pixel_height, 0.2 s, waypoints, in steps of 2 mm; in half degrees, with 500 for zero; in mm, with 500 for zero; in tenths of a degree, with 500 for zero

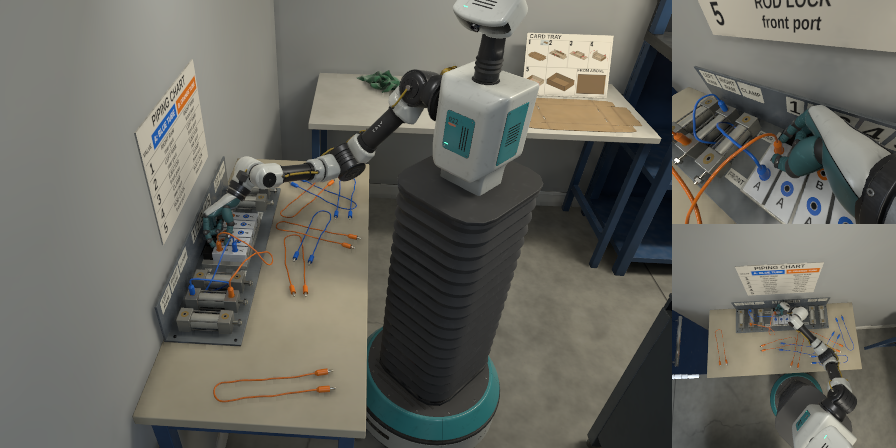R -312 934 1109, 12 77 -62, -99 2 -15, 10, tips 15 29 124, 15 65 126, 6 43 72, -10 41 64, -22 40 58. Base. Camera 1864, 1 61 79, 100 -2 0

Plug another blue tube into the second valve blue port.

R218238468500500500503t500498500i500502500m500500501r500500502l501500501 B500499500
